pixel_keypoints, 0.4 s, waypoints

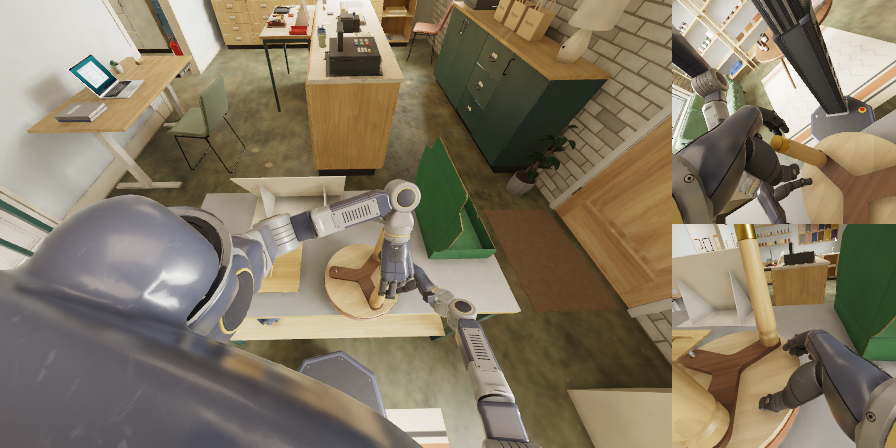R 204 188 788, -67 23 70, 15 -89 44, 86, tips 22 -3 125, 21 98 126, 5 98 125, -8 101 121, -28 99 105. L 127 148 601, 1 58 81, 4 -81 58, 52, tips 15 -14 124, 24 -80 125, 6 -81 125, -10 -40 66, -22 -39 59. Base. Head 32 54. Camera 830, -1 -58 -82

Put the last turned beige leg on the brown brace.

R588576507555603506557558507t493499500i500499500m499500500r496497501l500500500 L554550501545560505547602497t500500500i500500500m500500500r500500500l500500500 B500500500 E500500
